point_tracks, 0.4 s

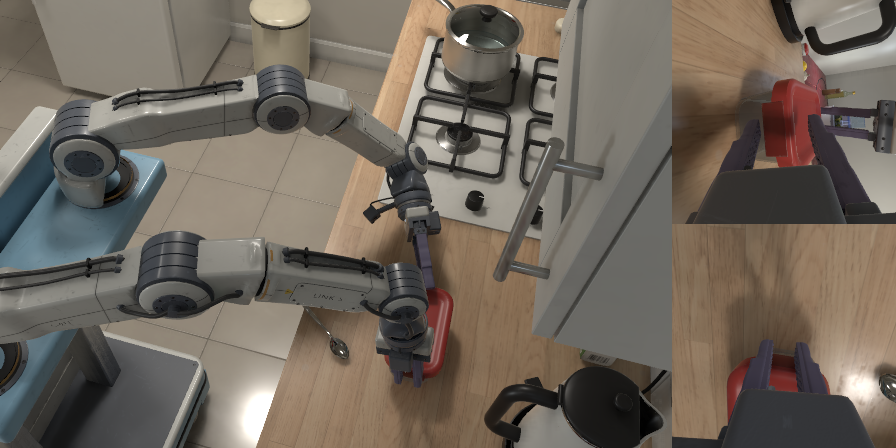R 117 250 1077, 12 64 75, -96 -12 26, 20. L 163 111 1182, 12 93 -34, -4 -33 -94, 44. Camera 1056, 4 -61 -79
0: (403.9, 338.9, 0.987)
1: (419.3, 379.2, 1.072)
2: (395.1, 374.8, 1.082)
10: (415.8, 222.3, 1.222)
11: (428.4, 280.7, 1.152)
12: (425.3, 289.6, 1.212)

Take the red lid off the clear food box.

0: (403.6, 338.6, 0.987)
1: (419.1, 378.8, 1.072)
2: (394.8, 374.4, 1.083)
10: (416.0, 221.0, 1.226)
11: (428.6, 279.1, 1.155)
12: (425.5, 288.1, 1.215)
